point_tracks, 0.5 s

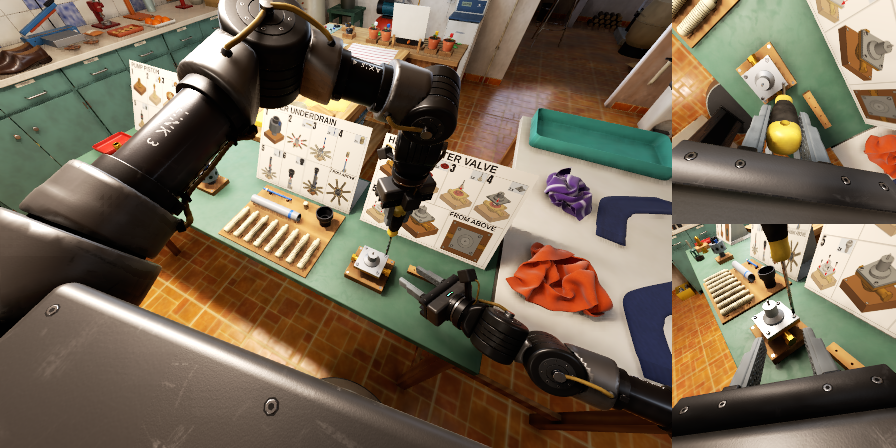R 189 131 625, -50 -33 80, 83 -43 34, 46. L 143 -14 604, 0 61 79, 97 -19 14, 33. Base. Camera 705, 0 -62 -79
0: (454.4, 305.0, 0.529)
1: (401.6, 283.2, 0.613)
2: (421.4, 269.6, 0.636)
10: (406.3, 179.6, 0.509)
11: (405.6, 215.3, 0.608)
12: (384.8, 219.4, 0.600)
base: (0.000, 0.000, 0.000)

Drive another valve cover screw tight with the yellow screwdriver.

0: (454.4, 305.1, 0.529)
1: (401.7, 283.2, 0.614)
2: (421.4, 269.6, 0.636)
10: (405.4, 180.1, 0.507)
11: (394.4, 214.7, 0.608)
12: (394.6, 221.3, 0.596)
